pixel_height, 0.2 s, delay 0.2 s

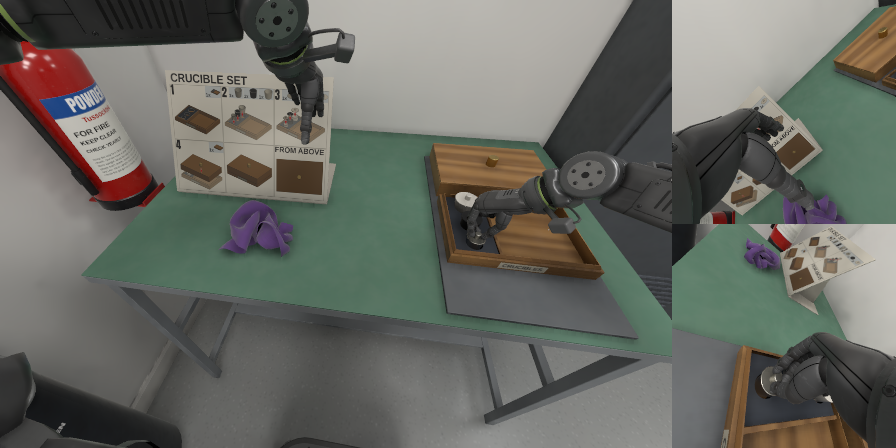R 295 410 374, 0 100 0, -79 0 62, 4, tips 13 28 105, 20 49 106, 5 41 105, -8 36 47, -18 35 43. L -40 205 434, 0 100 0, -15 0 -99, 81, tips 13 10 103, 18 -89 104, 3 -90 105, -11 -90 102, -24 -88 86. Base. Camera 475, 0 72 70, 100 0 0

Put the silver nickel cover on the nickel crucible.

R478231065500500500511t500494500i500507499m500510500r500499501l500499501 L311123270500500500500 B500500500
